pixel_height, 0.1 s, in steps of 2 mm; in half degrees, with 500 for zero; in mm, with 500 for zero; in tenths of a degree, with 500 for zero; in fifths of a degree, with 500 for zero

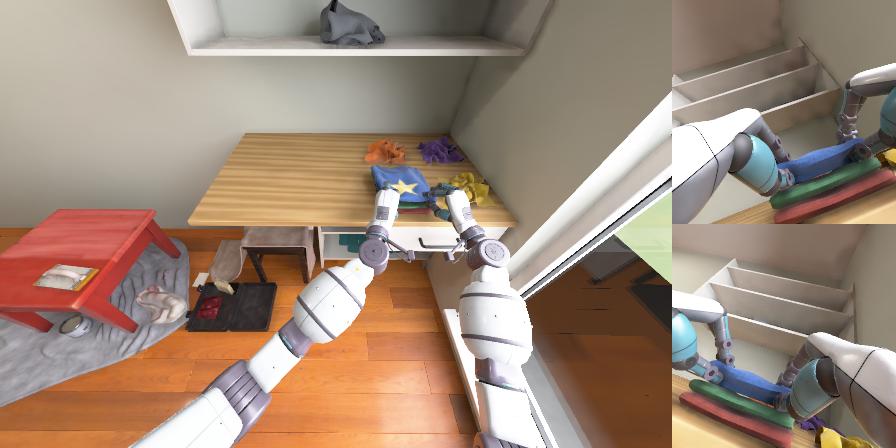R 315 481 593, -37 36 86, 0 -92 39, 2, tips 22 41 154, 31 64 155, 6 64 155. L 188 477 594, 30 36 88, 1 92 -39, 2, tips 21 -41 154, 31 -63 155, 7 -65 155. Base. Head 0 46. Camera 1351, 0 72 69, 100 0 0

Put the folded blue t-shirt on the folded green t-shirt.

R428197431500500500498t503532488i498479490m501489494 L390196433501500500498t504465486i498521491m500509495 B500500500 E500500
